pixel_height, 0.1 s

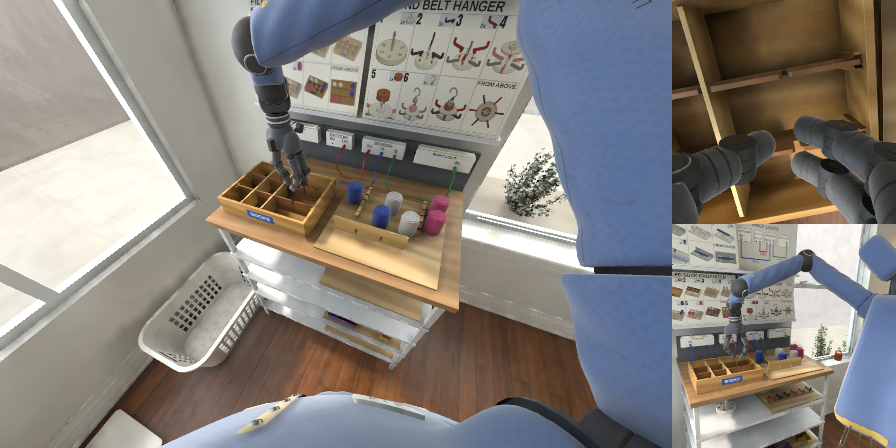R -141 429 587, 4 100 -4, 81 -5 -59, 13, tips 0 -18 176, 15 17 178, -15 17 178. Camera 547, 0 73 68, 100 0 0

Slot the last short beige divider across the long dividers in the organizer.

R301184118499518499499t500500500i500500500m500499500
